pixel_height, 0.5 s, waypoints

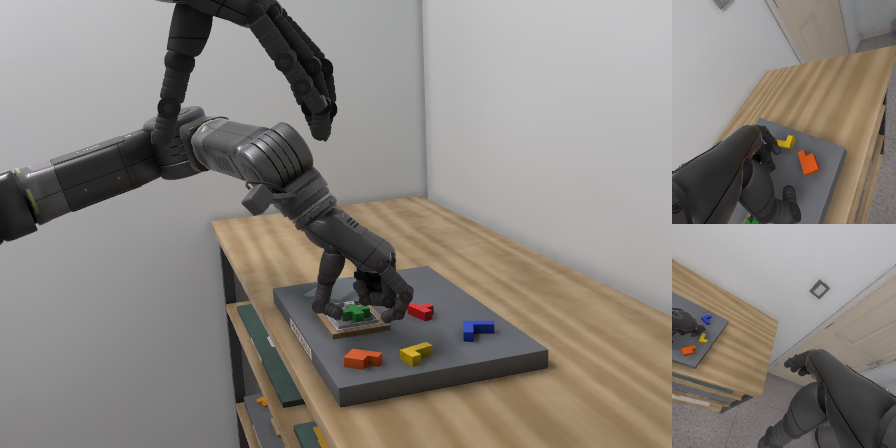R -75 62 571, 0 100 0, 100 0 4, 96, tips 15 -12 123, 21 106 124, 4 106 125, -13 107 122, -28 104 102. L 12 336 850, -1 100 0, -95 -1 30, 30, tips 16 -16 107, 16 -78 108, 6 -43 74, -10 -40 66, -21 -39 59. Camera 401, -1 24 97, 100 6 0

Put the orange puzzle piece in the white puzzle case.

R240124339500500500500 L364340053500517499499t500501500i499500499m500500500r500500499l500500500
